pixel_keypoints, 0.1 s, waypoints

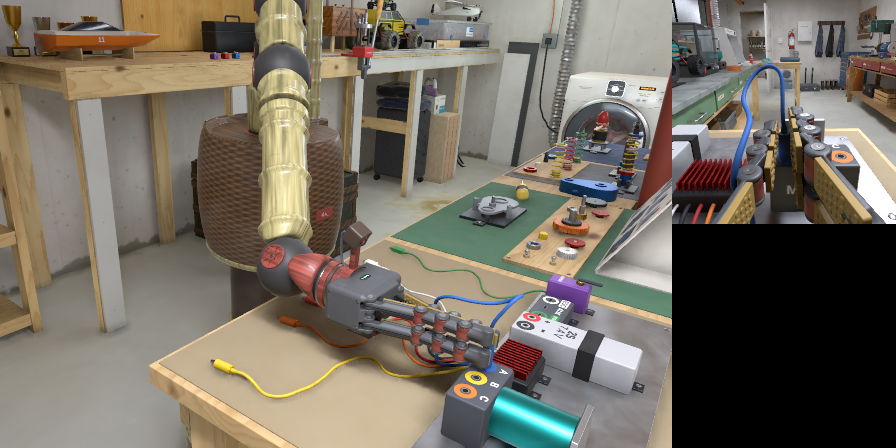R 156 126 584, 81 24 -54, -59 24 -77, 10. Base. Camera 418, 4 -94 -35

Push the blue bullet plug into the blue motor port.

R547617501647661508633683495 B500501500
